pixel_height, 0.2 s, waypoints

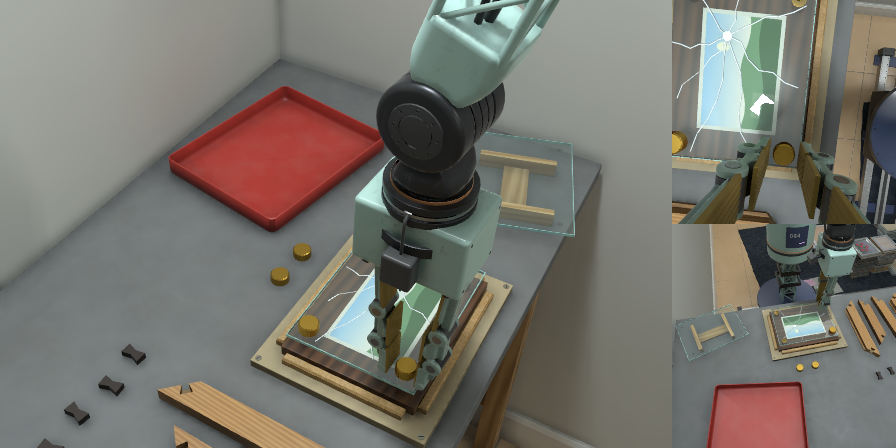R 98 730 575, 0 100 0, 85 0 -52, 34. Camera 808, 2 68 74, 100 -2 0

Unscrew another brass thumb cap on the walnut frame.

R407356078500541499500
